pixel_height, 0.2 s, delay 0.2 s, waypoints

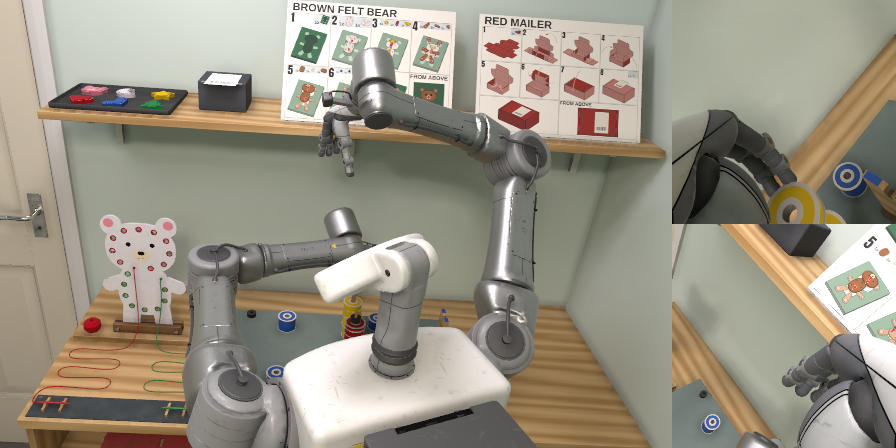R 29 426 1125, 0 100 0, -37 0 93, 104, tips 9 -10 133, 25 112 135, 7 113 135, -11 113 131. L 111 820 1290, 1 100 1, -33 1 -94, 48, tips 13 -16 134, 26 -80 135, 7 -80 135, -11 -46 60. Base. Camera 1058, 3 46 89, 100 -7 0

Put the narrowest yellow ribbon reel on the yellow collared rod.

R334159632500500500500 L354287203500500500486t501487499i500506499m500506498r500500500 B500500500
